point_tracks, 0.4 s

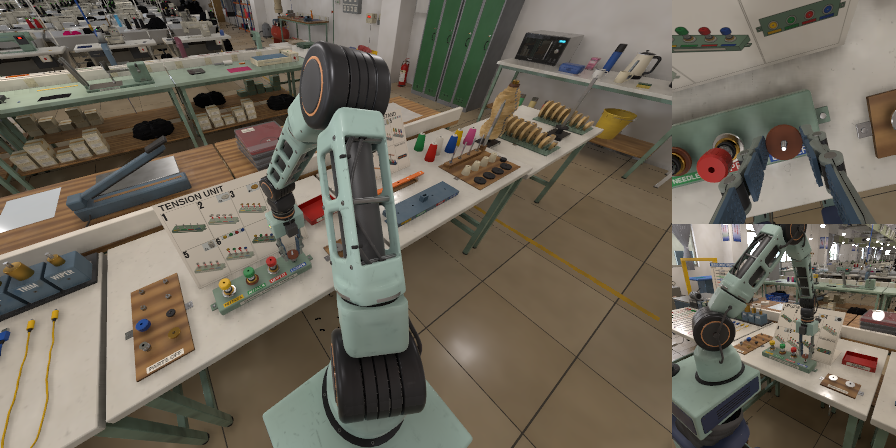R -150 94 808, 0 69 72, 83 -40 39, 41. Base. Camera 725, 0 -70 -71
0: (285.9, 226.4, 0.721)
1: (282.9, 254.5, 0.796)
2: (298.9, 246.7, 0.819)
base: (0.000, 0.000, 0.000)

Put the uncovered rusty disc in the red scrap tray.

0: (287.4, 213.5, 0.698)
1: (284.7, 243.6, 0.773)
2: (300.0, 236.0, 0.796)
